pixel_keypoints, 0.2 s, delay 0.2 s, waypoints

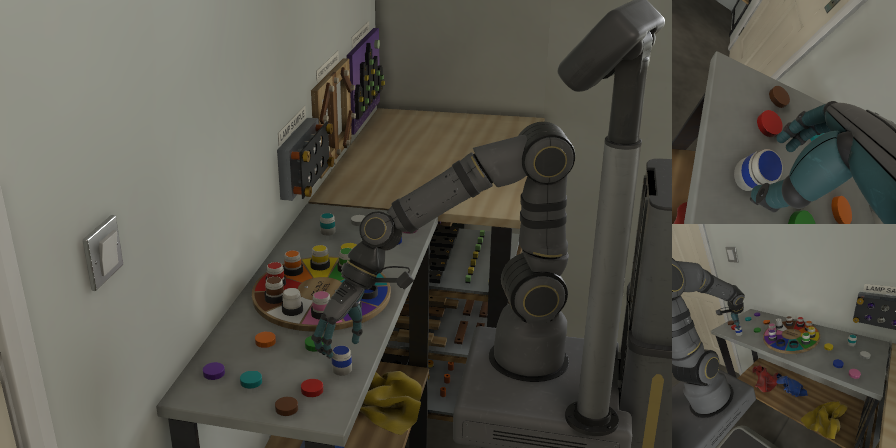R 10 216 1601, 4 90 44, -80 29 -53, 49, tips 13 8 105, 18 70 105, 3 70 105. Base. Camera 952, -4 -90 -44

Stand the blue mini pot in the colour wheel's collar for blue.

R503611508516689504494704511t500512500i500488500m500488500 B501499500
